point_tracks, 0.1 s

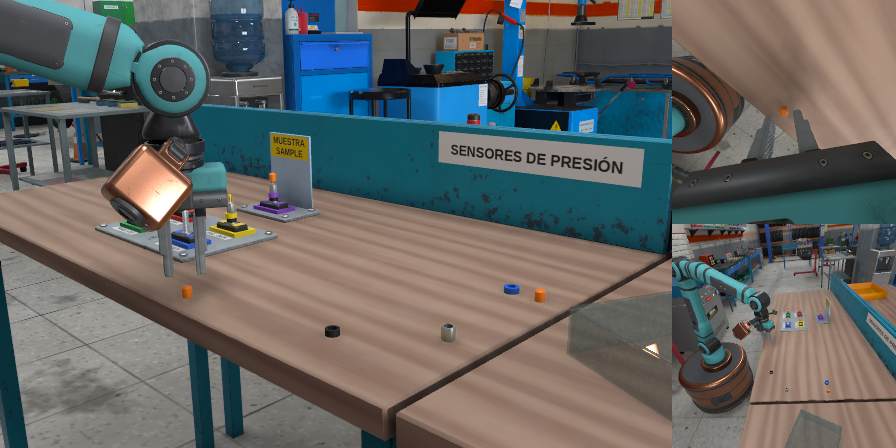R -185 49 845, 2 97 25, 98 -7 20, 27. Camera 296, -2 -97 -25
0: (176.1, 166.4, 0.815)
1: (164.2, 265.0, 0.840)
2: (203.2, 261.8, 0.849)

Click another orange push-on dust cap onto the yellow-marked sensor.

0: (177.2, 174.5, 0.819)
1: (165.2, 272.4, 0.844)
2: (204.0, 269.1, 0.853)
